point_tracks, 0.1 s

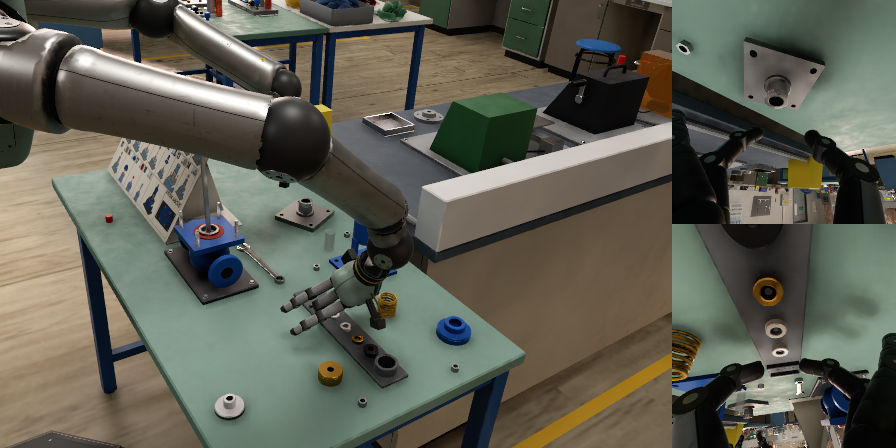R -1 162 1203, -38 54 75, -83 16 -54, 35, tips 0 -30 129, 23 102 129, 0 23 131, -23 103 129. L -85 -108 1509, 9 47 88, -96 -20 21, 47, tips 0 33 145, 23 -103 129, 0 -32 147, -23 -103 129. Base. Camera 778, 7 -86 -50
0: (360.5, 278.3, 1.113)
1: (346.3, 304.5, 1.218)
2: (322.2, 311.3, 1.188)
3: (0.000, -0.030, 0.129)
4: (0.023, 0.102, 0.129)
5: (0.000, 0.023, 0.131)
6: (-0.023, 0.103, 0.129)
10: (292.0, 149.6, 1.403)
11: (286.4, 175.4, 1.515)
12: (312.9, 180.8, 1.502)
13: (0.000, 0.033, 0.145)
14: (0.023, -0.103, 0.129)
15: (0.000, -0.032, 0.147)
16: (-0.023, -0.103, 0.129)
base: (0.000, 0.000, 0.000)

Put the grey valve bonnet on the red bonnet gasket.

0: (360.6, 278.4, 1.113)
1: (346.2, 304.7, 1.217)
2: (322.5, 311.3, 1.188)
3: (0.000, -0.035, 0.132)
5: (0.000, 0.021, 0.130)
6: (-0.023, 0.102, 0.129)
10: (295.0, 158.8, 1.416)
11: (289.5, 183.4, 1.529)
12: (316.0, 188.9, 1.514)
14: (0.023, -0.102, 0.129)
15: (0.000, -0.032, 0.146)
16: (-0.023, -0.102, 0.129)
